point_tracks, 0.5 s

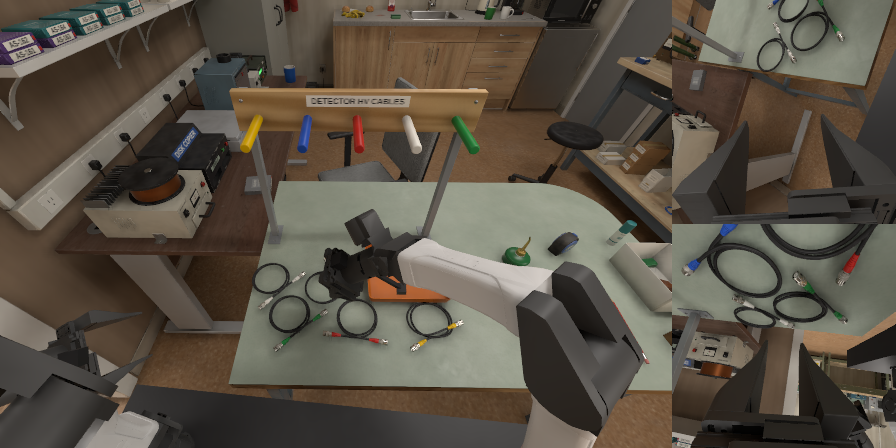R -1 155 666, -68 38 63, -15 77 -62, 33. L -353 201 504, 43 2 90, 37 91 -19, 75. Head 5 46. Camera 1508, 0 -70 -72
0: (373.3, 275.2, 0.591)
1: (336.2, 278.4, 0.683)
2: (332.8, 298.7, 0.650)
10: (47.9, 364.6, 0.395)
11: (144.7, 361.7, 0.495)
12: (132.0, 309.6, 0.513)
head: (0.088, 0.802)

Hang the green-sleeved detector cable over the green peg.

0: (342.1, 259.5, 0.650)
1: (312.5, 269.5, 0.739)
2: (309.7, 287.3, 0.703)
